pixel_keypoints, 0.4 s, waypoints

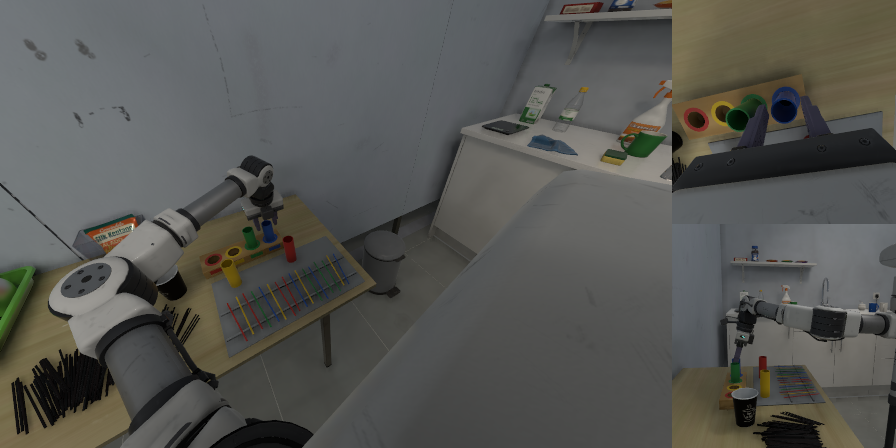R -232 -1 746, -14 59 79, 85 -34 40, 46. Base. Camera 576, 0 -77 -64

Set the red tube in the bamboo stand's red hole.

R438457400429503409452490418 B500500500
